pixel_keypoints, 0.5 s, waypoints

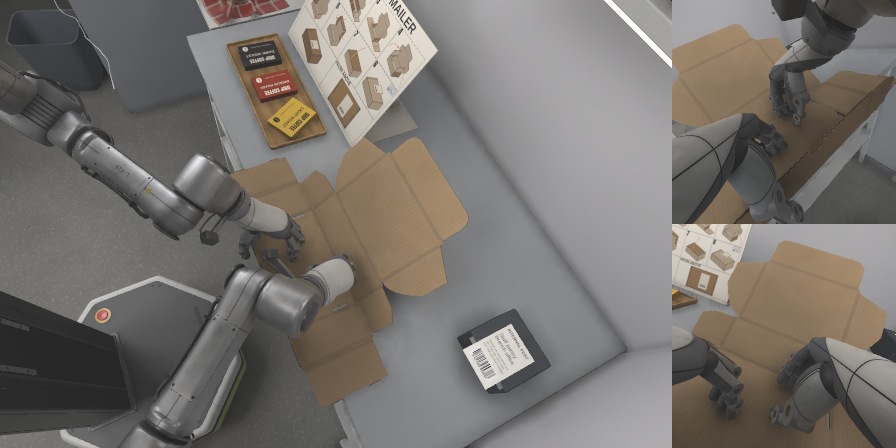R -30 98 835, -25 13 96, 90 -35 28, 32, tips 15 27 134, 25 75 135, 6 75 135, -12 74 131. L -137 65 837, -14 62 77, -98 4 -20, 77, tips 11 -2 133, 25 -97 136, 6 -95 135, -11 -95 131. Base. Camera 1622, 10 -41 -90

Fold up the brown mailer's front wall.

R499573519470581513495566517t500500500i500500500m500500500r496519504 L435496516411550514455548512t501496501i500500500m501496501r500497501 B500500500
